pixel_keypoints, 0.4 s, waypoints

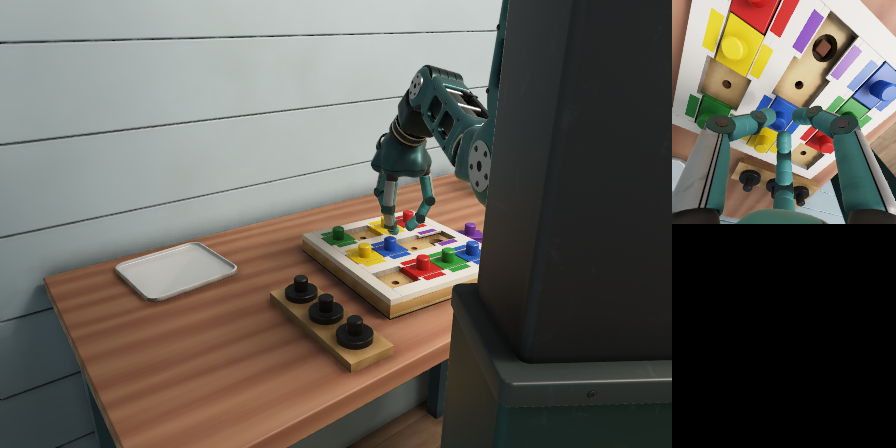R 109 -2 888, 0 93 37, 54 32 -78, 23, tips 0 -20 152, 17 10 152, -17 10 152. Base. Camera 411, 0 -93 -37

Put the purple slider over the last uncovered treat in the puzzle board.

R623392598606475599630490587t500490500i508505500m492505500 B500500500
